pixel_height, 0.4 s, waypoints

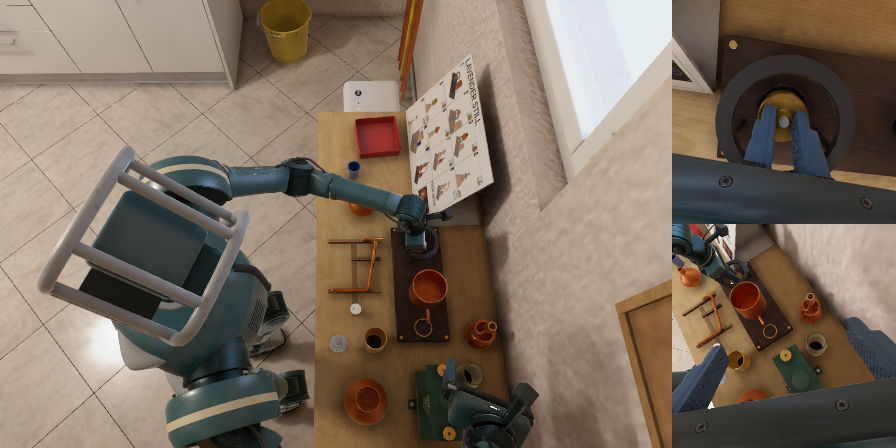R 252 825 74, 24 74 63, 93 0 -37, 110. L 222 1167 466, 25 97 -1, -7 0 -100, 16. Base. Camera 1233, -1 91 41, 100 1 0

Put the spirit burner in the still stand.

R483378408 L417243057500500500484
